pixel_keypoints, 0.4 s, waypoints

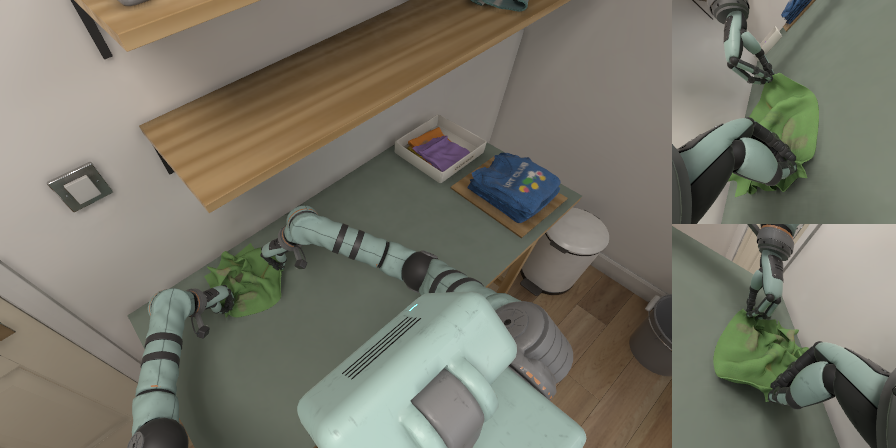R -158 114 1039, 7 62 78, -99 -8 15, 0, tips 12 30 105, 16 40 105, 4 41 105. L -289 224 1017, 7 61 79, -52 70 -49, 0, tips 12 -36 103, 17 -46 105, 3 -45 104. Base. Camera 1720, -7 -62 -78

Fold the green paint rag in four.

R432523500t503517494i500491496m500496498 L375590495t501496498i500505498m500501500 B500500500
